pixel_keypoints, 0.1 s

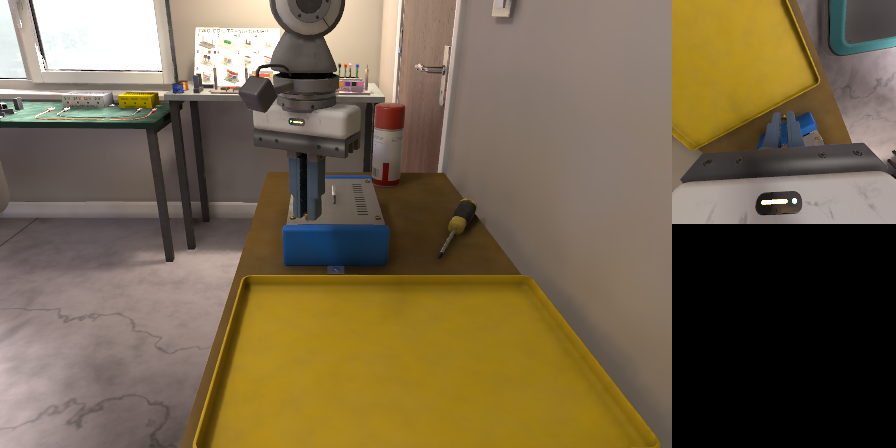R -34 -20 561, -2 91 42, -92 -18 34, 7. Camera 332, 2 -91 -41

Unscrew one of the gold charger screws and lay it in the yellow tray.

R475337410480505412468496422
